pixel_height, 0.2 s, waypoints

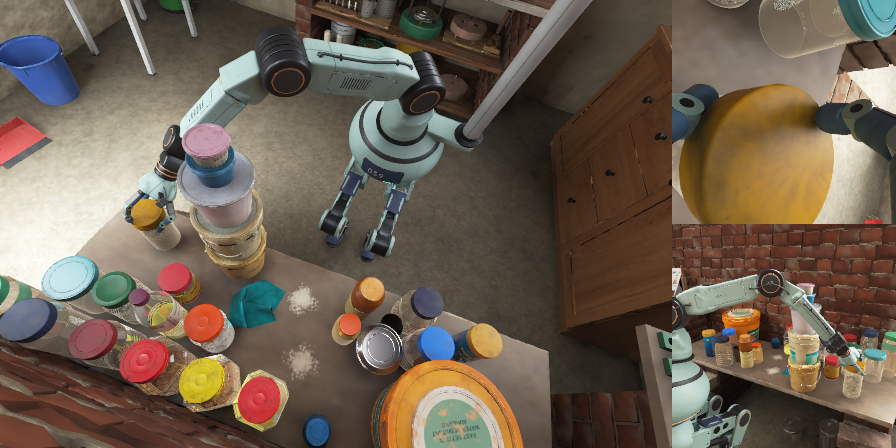R -442 801 446, -51 68 -53, -86 -38 33, 74, tips 0 -53 146, 25 16 145, -46 27 146. Base. Camera 977, 11 86 50, 99 -13 0

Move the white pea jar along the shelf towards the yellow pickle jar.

R141217173498500502485t499527495i484488492m531474490
